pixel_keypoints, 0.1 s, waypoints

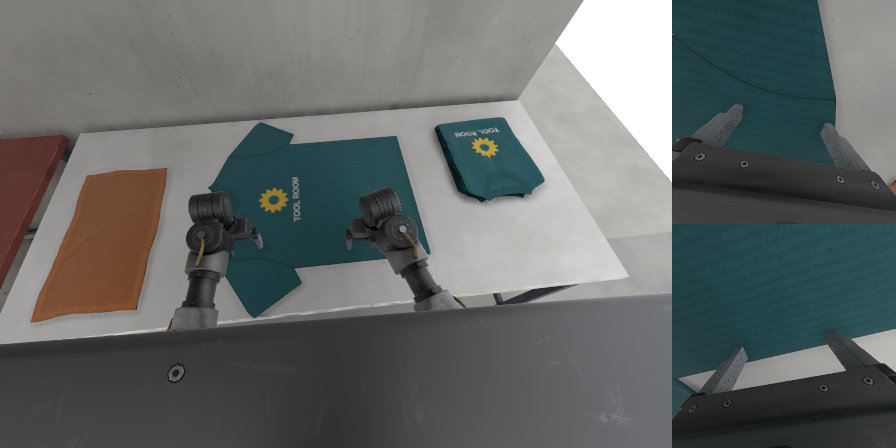R 99 58 815, 0 47 88, 100 -7 3, 110. L -284 63 814, 0 47 88, -100 7 -3, 110. Base. Camera 1593, 0 -47 -88

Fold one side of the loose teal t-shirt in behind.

R538499500511530500554525500 L389502500381533500425528500 B500500523
